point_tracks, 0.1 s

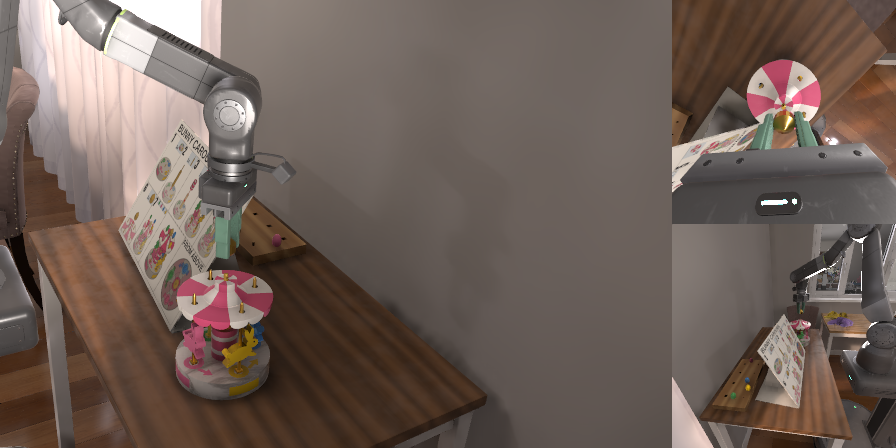R -171 33 1059, -11 89 45, -24 41 -88, 29. Base. Camera 1570, 10 -89 -45
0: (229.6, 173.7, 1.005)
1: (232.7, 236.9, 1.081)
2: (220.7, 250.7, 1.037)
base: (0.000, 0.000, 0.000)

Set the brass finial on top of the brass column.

0: (228.3, 177.9, 1.008)
1: (228.7, 244.6, 1.071)
2: (223.7, 250.4, 1.053)
